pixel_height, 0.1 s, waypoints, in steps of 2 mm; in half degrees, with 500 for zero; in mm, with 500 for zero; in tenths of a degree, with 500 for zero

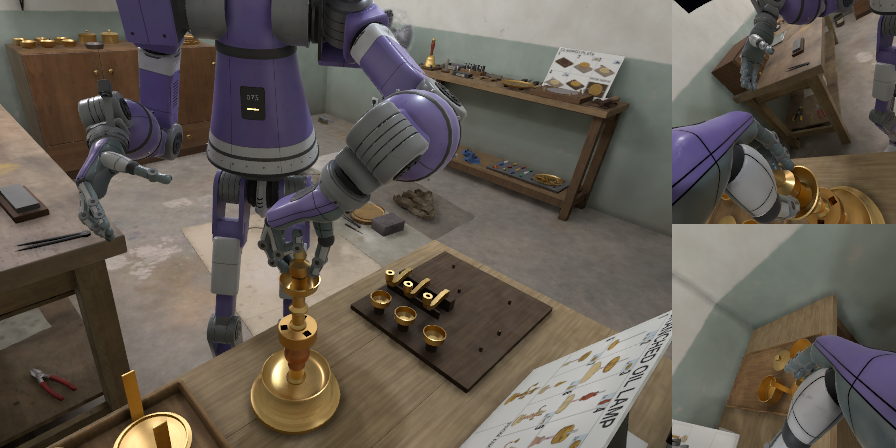R -292 321 613, 84 29 -46, -54 36 -76, 96, tips 15 -12 123, 21 106 124, 4 106 125, -13 107 122. L -28 349 507, 1 100 0, 96 -1 -28, 27, tips 12 -24 125, 23 -66 125, 6 -66 124, -10 -43 56. Base. Camera 1365, 3 49 87, 100 -7 0

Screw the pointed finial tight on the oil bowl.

R135200522t500500500 L299263508499429500507t502502500i500495500m500495501r500502507 B500500500
